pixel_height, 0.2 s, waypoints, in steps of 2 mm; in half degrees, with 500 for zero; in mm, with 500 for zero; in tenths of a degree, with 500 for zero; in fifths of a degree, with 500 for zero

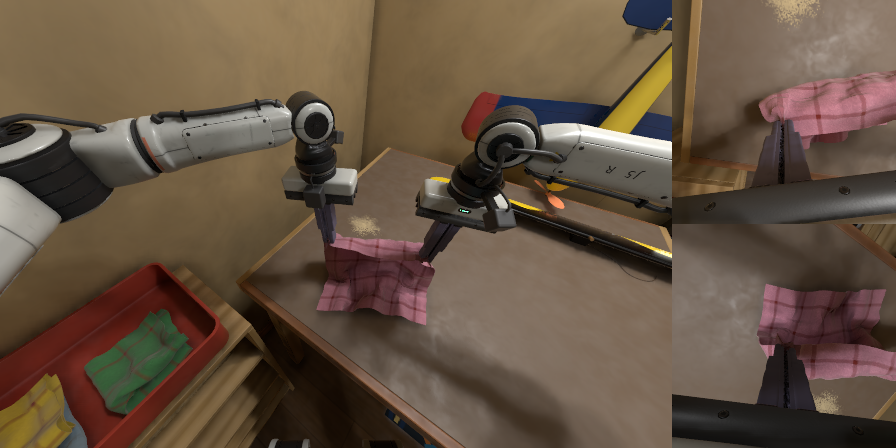R 191 379 288, -8 100 5, -97 -9 24, 2. L -15 379 340, 9 100 0, 96 -9 -25, 3. Base. Head 0 45. Camera 1311, 0 71 71, 100 0 0

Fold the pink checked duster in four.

R423244460507500497498 L333227460508500500502 B500500500 E501500
